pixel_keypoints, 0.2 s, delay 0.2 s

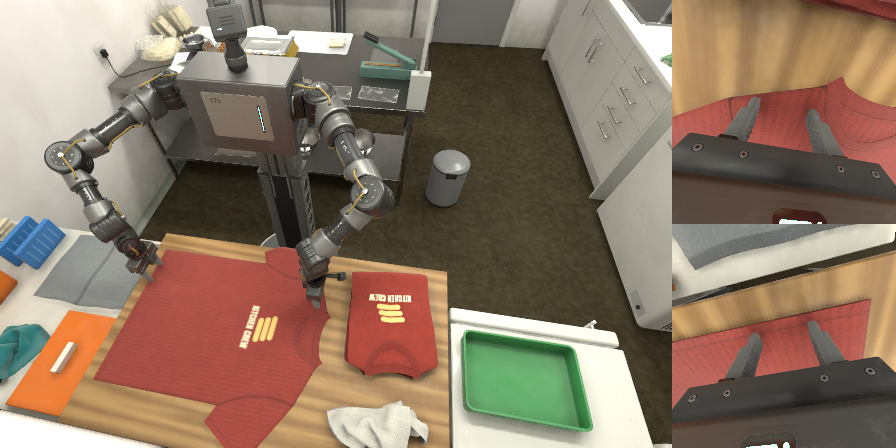R -682 175 1296, 3 61 79, 18 -78 59, 61. L -60 253 1213, 4 60 80, -18 79 -59, 61. Base. Camera 1143, -3 -61 -79

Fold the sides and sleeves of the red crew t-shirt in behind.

R304543503 L479583503 B500500500
